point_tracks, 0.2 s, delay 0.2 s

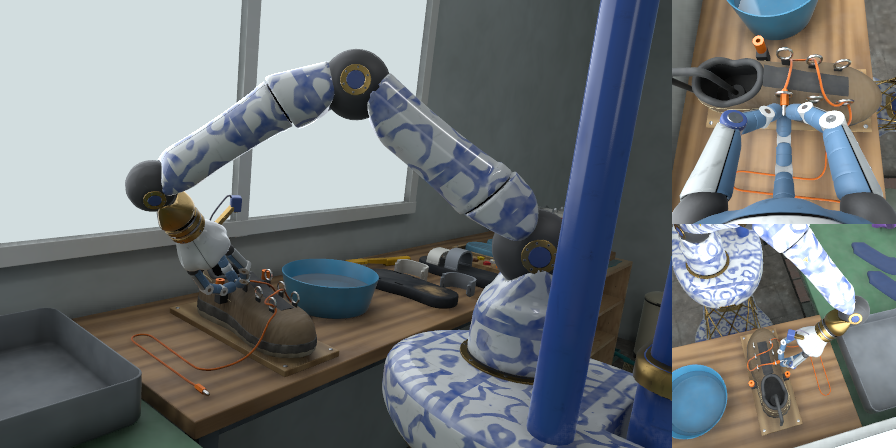R -180 102 998, 34 62 71, 35 61 -71, 3, tips 0 -11 146, 9 6 145, -7 4 144. Base. Camera 431, 9 -97 -20
0: (197.7, 239.8, 0.914)
1: (231.0, 276.5, 1.006)
2: (234.0, 285.5, 0.990)
3: (0.000, -0.011, 0.146)
4: (0.009, 0.006, 0.145)
5: (-0.007, 0.004, 0.144)
base: (0.000, 0.000, 0.000)

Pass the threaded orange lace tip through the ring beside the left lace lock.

0: (189.6, 242.0, 0.860)
1: (219.1, 283.4, 0.952)
2: (223.2, 291.1, 0.939)
3: (0.000, -0.009, 0.145)
4: (0.006, 0.003, 0.144)
